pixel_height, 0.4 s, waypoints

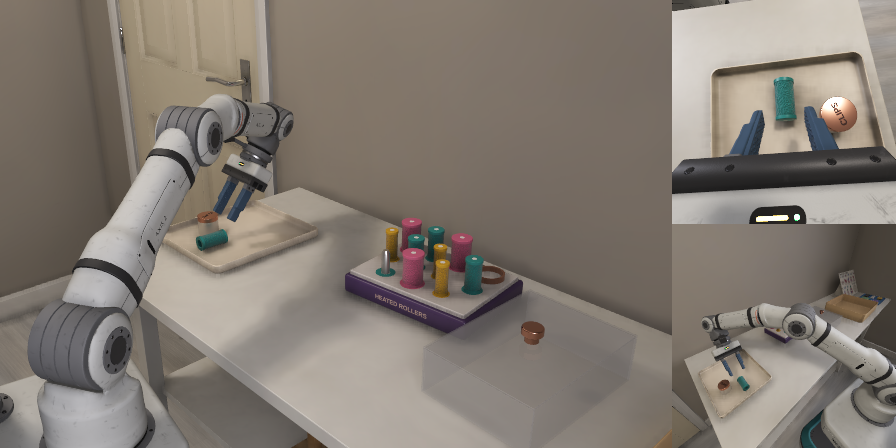R -245 600 1446, -47 79 -39, -65 -1 76, 46. Camera 676, 0 40 92, 100 1 0

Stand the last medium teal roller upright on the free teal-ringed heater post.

R216236022
